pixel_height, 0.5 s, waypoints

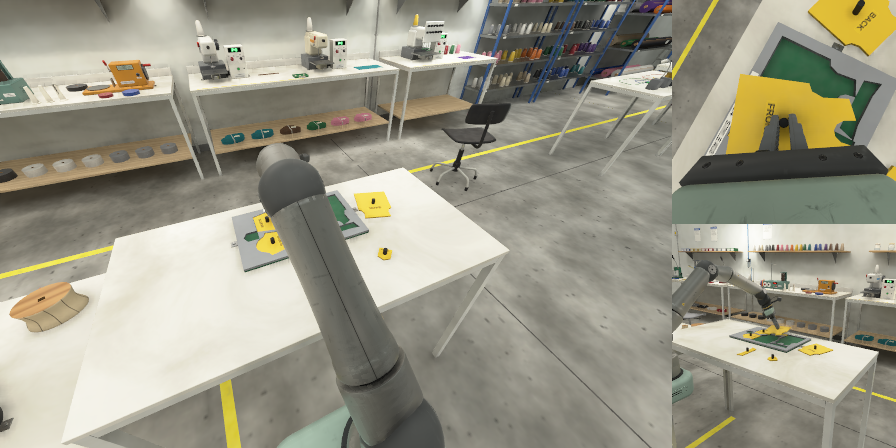R -109 548 734, 25 89 39, 84 0 -55, 13. Base. Camera 631, 0 66 75, 100 0 0

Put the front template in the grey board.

R324197072500536500488 B500500500
